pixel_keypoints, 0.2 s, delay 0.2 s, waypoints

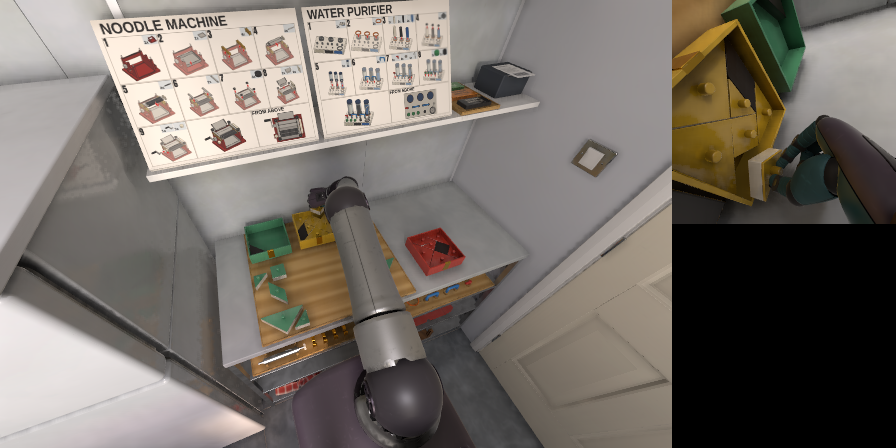R -76 -79 1121, -3 10 99, -99 13 -4, 1, tips 16 35 125, 16 58 126, 6 44 68, -10 42 61, -22 40 55. Base. Camera 1698, 0 -67 -74

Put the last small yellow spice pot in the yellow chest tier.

R480468512483475511480476511t501506498i501494498m500500500r500499501l500500501 B500500500
